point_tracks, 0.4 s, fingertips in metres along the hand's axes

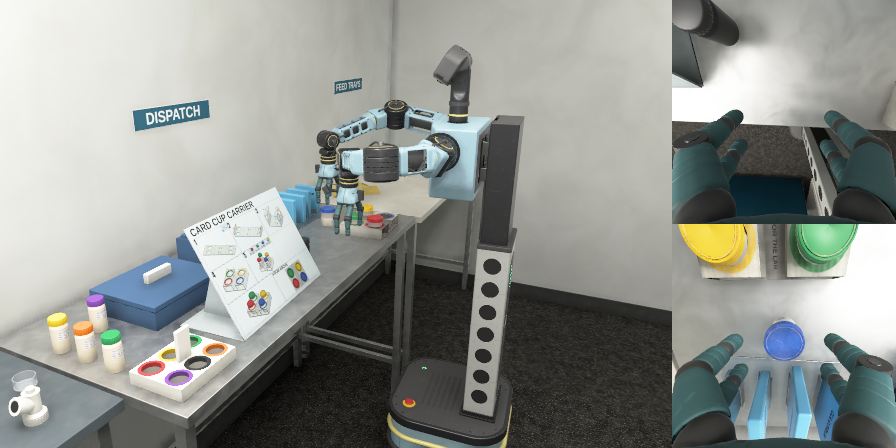R -28 -104 2048, 0 95 32, -40 30 -86, 84, tips 19 -50 131, 19 50 132, -19 50 131, -19 -50 131. L 41 6 1714, 0 94 33, 41 -30 86, 84, tips 18 50 131, 19 -50 131, -19 -50 131, -19 50 131. Base. Camera 1530, 0 -95 -32
0: (327.3, 165.4, 2.009)
1: (333.1, 192.6, 2.093)
2: (321.9, 199.4, 2.003)
3 thumb: (0.019, -0.050, 0.131)
4 index: (0.019, 0.050, 0.132)
5 middle: (-0.019, 0.050, 0.131)
6 ring: (-0.019, -0.050, 0.131)
10: (348.0, 189.0, 1.674)
11: (353.7, 220.2, 1.759)
12: (341.2, 230.0, 1.669)
13 thumb: (0.018, 0.050, 0.131)
14 index: (0.019, -0.050, 0.131)
15 middle: (-0.019, -0.050, 0.131)
16 ring: (-0.019, 0.050, 0.131)
base: (0.000, 0.000, 0.000)

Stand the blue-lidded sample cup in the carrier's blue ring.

0: (326.7, 167.3, 2.014)
1: (332.2, 194.4, 2.097)
2: (321.1, 201.2, 2.008)
3 thumb: (0.019, -0.047, 0.131)
4 index: (0.019, 0.048, 0.131)
5 middle: (-0.019, 0.048, 0.131)
6 ring: (-0.019, -0.048, 0.131)
10: (347.9, 189.0, 1.675)
11: (353.7, 220.2, 1.759)
12: (341.2, 230.0, 1.669)
14 index: (0.019, -0.050, 0.130)
16 ring: (-0.019, 0.051, 0.131)
